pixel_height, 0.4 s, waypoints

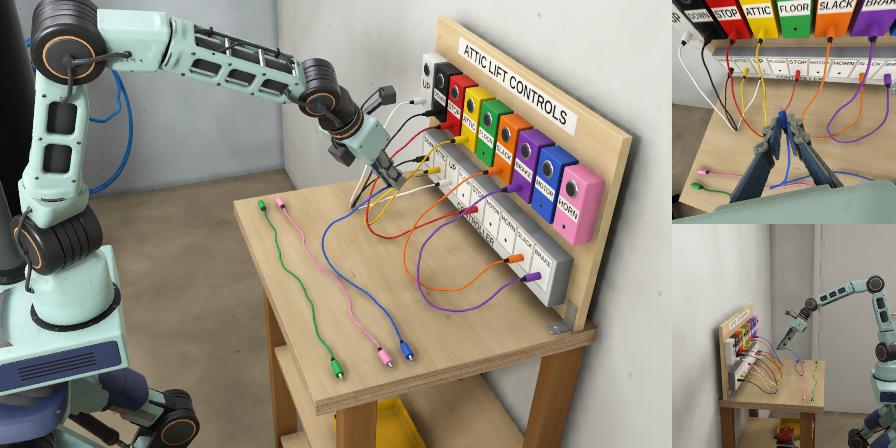R 100 632 1107, 46 79 41, 66 0 -75, 12. Base. Camera 823, 0 55 83, 100 0 0

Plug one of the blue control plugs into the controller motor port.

R442207123500543500488 B500500500
